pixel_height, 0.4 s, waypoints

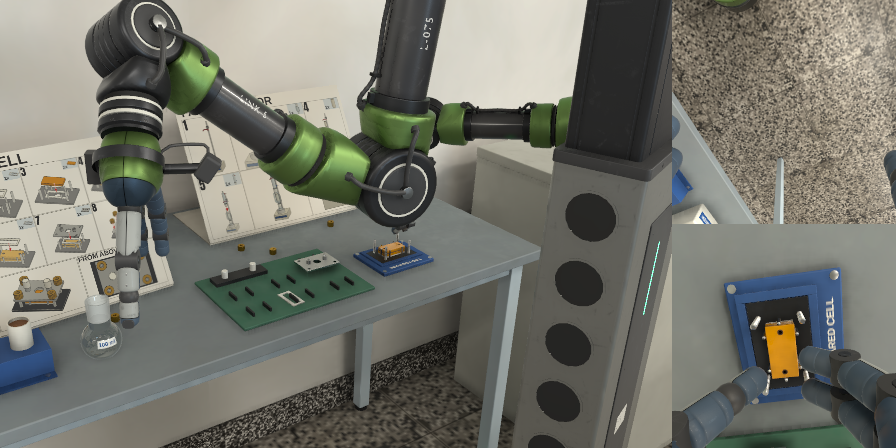R 134 600 1383, 0 100 0, 54 0 -84, 21, tips 0 -19 145, 12 18 146, -12 18 146. L -190 360 679, 0 100 0, 9 0 -100, 126, tips 0 75 145, 12 -74 147, -12 -74 147. Base. Camera 681, 1 40 92, 100 -2 0

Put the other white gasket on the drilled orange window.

R357234083501558501501t500501500i500500500m500500500 L140274322 B500500500
